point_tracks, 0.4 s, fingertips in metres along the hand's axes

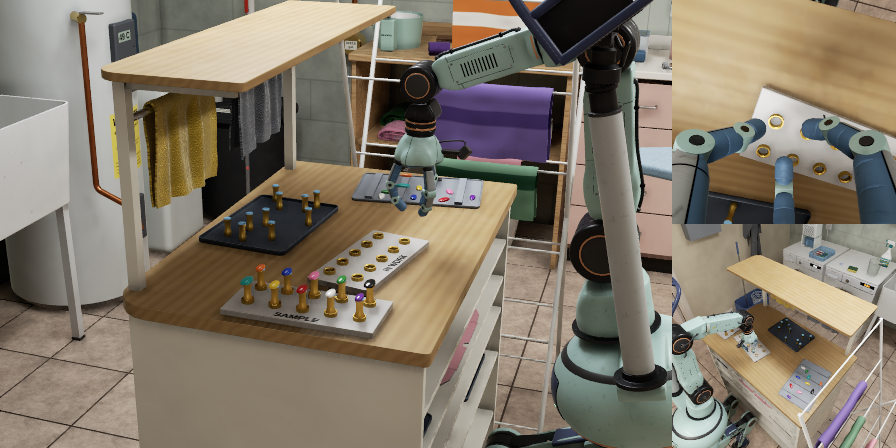R 161 -39 1906, -2 93 37, -60 29 -74, 38, tips 0 -27 146, 23 14 147, -23 13 147. Base. Camera 1600, 0 -93 -36
0: (418.3, 146.5, 1.861)
1: (423.0, 199.9, 1.928)
2: (407.5, 207.8, 1.885)
3 thumb: (0.000, -0.027, 0.146)
4 index: (0.023, 0.014, 0.147)
5 middle: (-0.023, 0.013, 0.147)
base: (0.000, 0.000, 0.000)

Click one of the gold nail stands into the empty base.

0: (388.4, 143.5, 1.900)
1: (388.1, 195.1, 1.971)
2: (370.9, 201.5, 1.928)
4 index: (0.024, 0.013, 0.146)
5 middle: (-0.024, 0.013, 0.146)
